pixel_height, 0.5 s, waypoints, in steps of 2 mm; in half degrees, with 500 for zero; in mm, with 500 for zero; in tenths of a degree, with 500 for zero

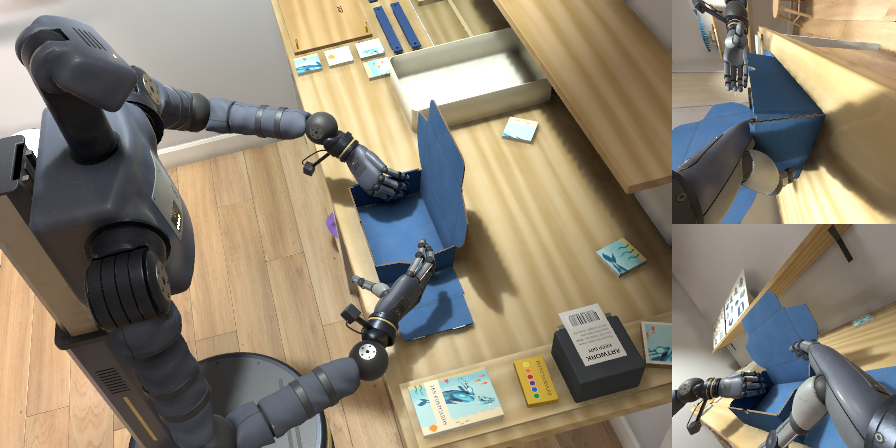R -45 1149 900, -22 16 96, 92 -29 27, 96, tips 15 -29 113, 21 122 114, 4 122 115, -12 123 111, -28 118 92. L -18 1219 1153, 73 67 14, -21 2 98, 5, tips 14 -32 124, 21 -53 124, 4 -52 125, -13 -53 121, -28 -52 109. Base. Camera 2030, -10 75 66, 99 13 0

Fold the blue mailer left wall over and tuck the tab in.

R388259440500500500500t500500500i500499501m500500500r500500499l500501499 L397197392500500501495t502489497i500502499m500503499r500500500l501502499
